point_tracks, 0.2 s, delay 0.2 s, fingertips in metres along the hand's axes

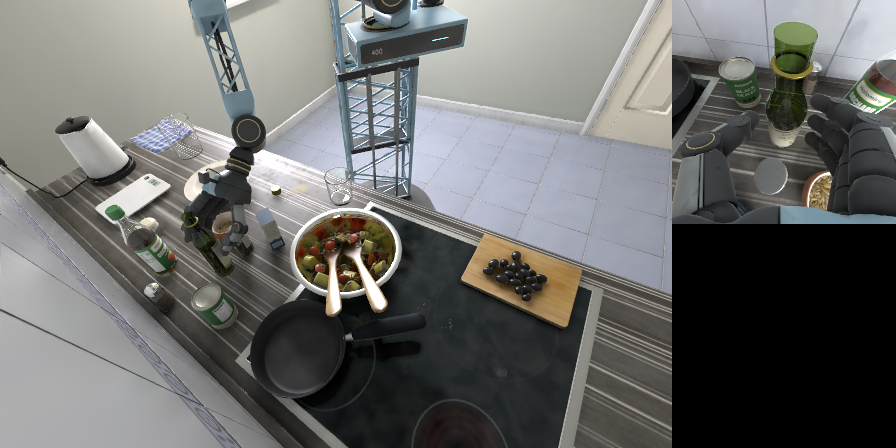R -305 40 739, -32 95 -3, -87 -28 41, 66, tips 0 -46 176, 30 42 178, 0 43 178, -30 43 178. Camera 635, -13 -67 -73
0: (227.7, 193.2, 0.743)
1: (223.8, 244.4, 0.721)
2: (199.5, 233.8, 0.757)
3 thumb: (0.000, -0.046, 0.176)
4 index: (0.030, 0.042, 0.178)
5 middle: (0.000, 0.043, 0.178)
6 ring: (-0.030, 0.043, 0.178)

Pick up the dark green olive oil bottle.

0: (226.3, 196.8, 0.742)
1: (221.9, 248.0, 0.721)
2: (198.5, 237.6, 0.755)
3 thumb: (0.000, -0.044, 0.175)
5 middle: (0.000, 0.042, 0.178)
6 ring: (-0.030, 0.041, 0.179)
